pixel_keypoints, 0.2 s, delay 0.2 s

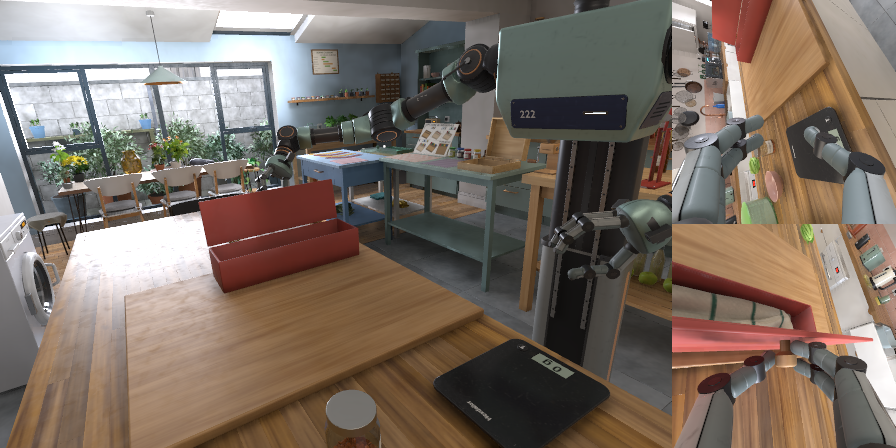R -195 -80 1117, -17 84 -51, -77 -43 -47, 16, tips 0 -17 145, 12 15 146, -12 17 146. L 392 57 630, -79 48 37, 58 78 23, 44, tips 0 31 146, 12 -30 147, -12 -30 147. Base. Camera 463, -6 -95 -31

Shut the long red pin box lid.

R445405450441461463436456465t500505499i500499500m500495498 L809498500739571500723528500t500500500i500500500m500500500 B500500500
